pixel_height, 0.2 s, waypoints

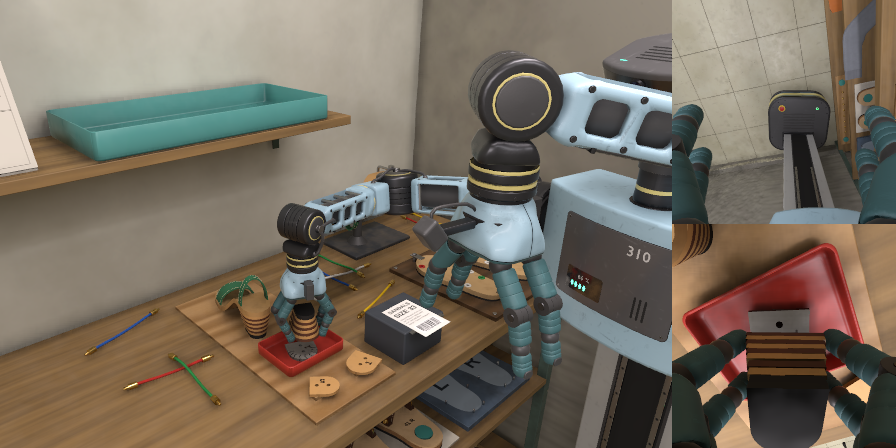R -62 607 910, 0 100 0, 95 0 31, 50, tips 19 -32 131, 19 34 131, -19 32 131, -19 -30 131. L 147 299 460, 0 100 0, -50 0 87, 112, tips 19 66 131, 19 -66 131, -19 -66 131, -19 66 131. Base. Camera 675, 0 39 92, 100 0 0

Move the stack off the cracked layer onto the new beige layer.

R319331069500530500485t500510499i500485497m500485497r500514497 L483320375500500500500
